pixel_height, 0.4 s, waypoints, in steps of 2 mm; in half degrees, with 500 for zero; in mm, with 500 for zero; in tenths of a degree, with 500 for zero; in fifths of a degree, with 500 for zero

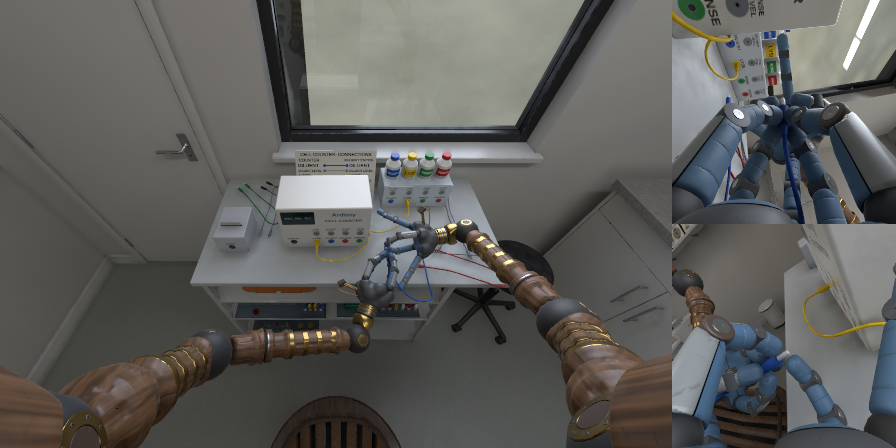R 171 783 546, -98 18 -10, 15 96 22, 14, tips 0 -16 163, 142 0 161, 0 17 162, -150 0 153. L 173 792 507, 39 -21 90, -66 -74 11, 10, tips 0 15 179, 15 0 179, 0 -15 178, -15 0 179. Base. Head 0 50. Camera 1742, 0 77 64, 100 0 0

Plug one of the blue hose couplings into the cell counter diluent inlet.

R384243481501500500501t500501501i503500497m500500501r499500498 L385256475500500500490t500492496i488501493m499509495r512500494 B501500500
